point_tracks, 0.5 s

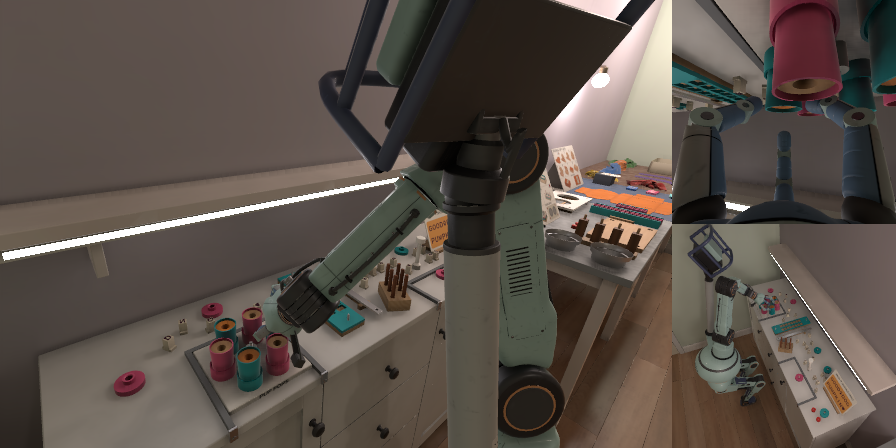R -129 205 738, -34 35 87, -90 -38 -21, 51, tips 0 -36 147, 31 18 146, -25 14 145. Base. Camera 573, 5 -92 -38
0: (288.5, 309.7, 0.633)
1: (291.4, 321.5, 0.745)
2: (261.0, 311.1, 0.730)
3: (0.000, -0.036, 0.147)
4: (0.031, 0.018, 0.146)
5: (-0.025, 0.014, 0.145)
base: (0.000, 0.000, 0.000)

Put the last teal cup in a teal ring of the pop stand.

0: (289.7, 308.4, 0.627)
1: (292.1, 320.4, 0.739)
2: (262.2, 310.2, 0.725)
3: (0.000, -0.030, 0.147)
4: (0.027, 0.015, 0.146)
5: (-0.026, 0.015, 0.147)
